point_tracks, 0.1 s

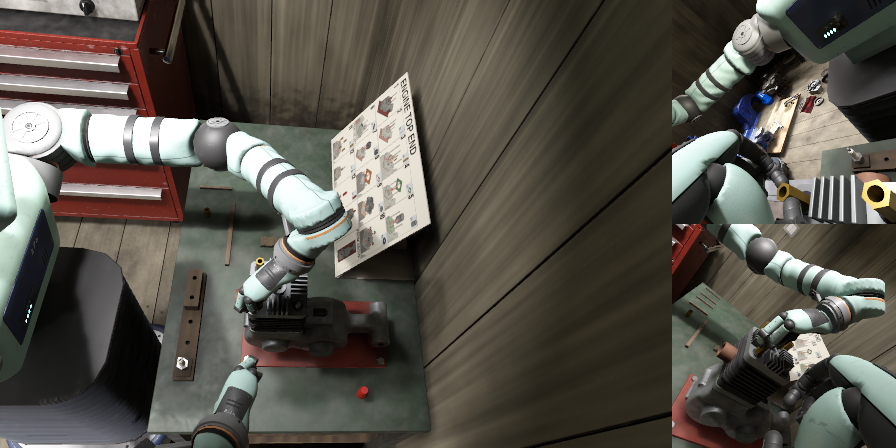R -132 239 678, -6 33 94, 37 -87 33, 14, tips 14 20 91, 14 58 92, 6 36 62. L -129 130 788, -17 54 83, 71 -52 48, 5, tips 15 -27 90, 15 -51 93, 6 -38 53. Base. Camera 1797, 13 -51 -85
0: (229.8, 390.3, 0.565)
1: (237.2, 402.5, 0.673)
2: (247.6, 378.9, 0.684)
3: (0.014, 0.020, 0.091)
4: (0.014, 0.058, 0.092)
5: (0.006, 0.036, 0.062)
10: (260.1, 268.0, 0.689)
11: (263.3, 296.8, 0.794)
12: (251.2, 305.9, 0.781)
13: (0.015, -0.027, 0.090)
14: (0.015, -0.051, 0.093)
15: (0.006, -0.038, 0.053)
base: (0.000, 0.000, 0.000)

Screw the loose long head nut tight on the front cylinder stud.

0: (229.7, 390.2, 0.565)
1: (237.2, 402.4, 0.673)
2: (247.6, 378.9, 0.684)
10: (260.2, 268.0, 0.688)
11: (264.3, 296.0, 0.795)
12: (249.9, 306.9, 0.780)
13: (0.015, -0.022, 0.090)
14: (0.014, -0.056, 0.092)
15: (0.006, -0.038, 0.054)
